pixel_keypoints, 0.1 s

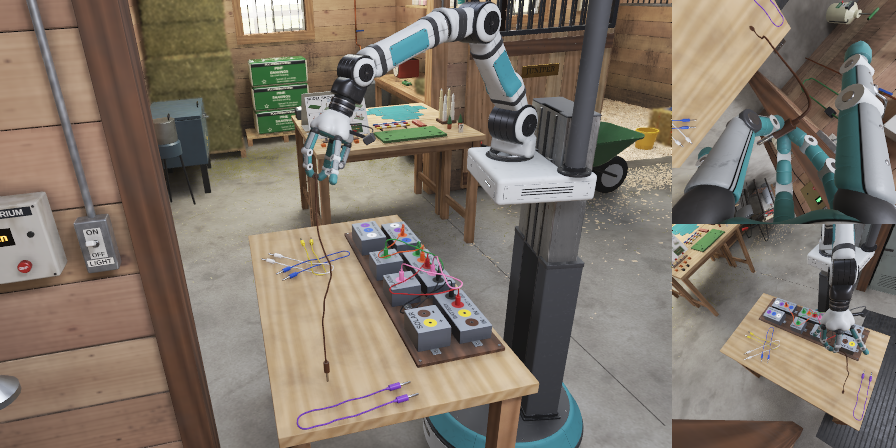R -48 -120 1180, -38 92 10, -92 -36 -17, 10, tips 0 -13 146, 98 -32 141, 7 10 146, -7 10 145, -100 -33 140. Base. Camera 891, -5 -91 -42

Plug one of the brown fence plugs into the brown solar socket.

R493371527483445532469437531t500531477i502499499m490473480r510473479l500500500 B500500500
